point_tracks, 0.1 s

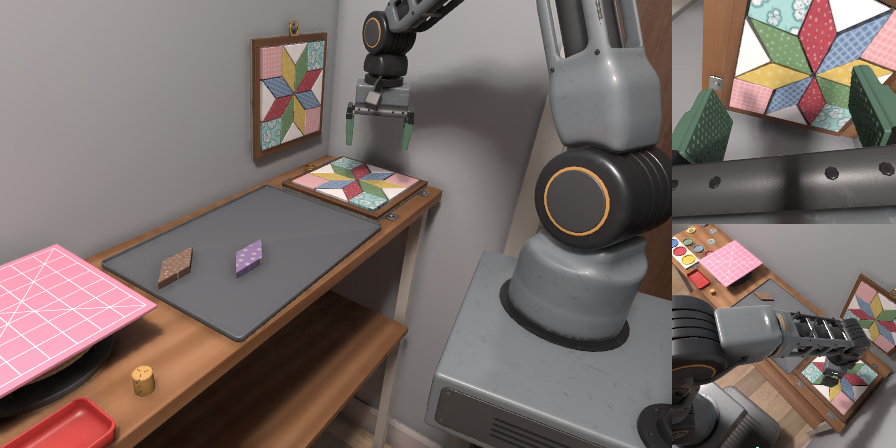R 78 -161 908, -7 88 46, -100 -9 3, 94. Camera 409, 7 -88 -47
0: (383.6, 72.9, 0.852)
1: (406.3, 140.6, 0.906)
2: (346.3, 135.4, 0.909)

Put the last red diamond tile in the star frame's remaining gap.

0: (399.5, 73.3, 0.849)
1: (417.8, 137.1, 0.924)
2: (363.7, 140.0, 0.886)
